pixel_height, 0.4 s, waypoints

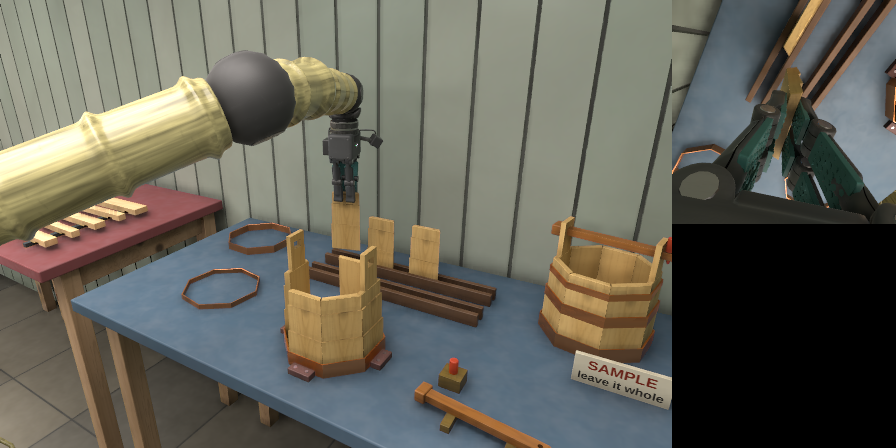R 12 359 1095, 0 100 0, -31 0 -95, 8. Camera 563, -1 37 93, 100 3 0

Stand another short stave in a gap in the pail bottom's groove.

R347202203500448501492
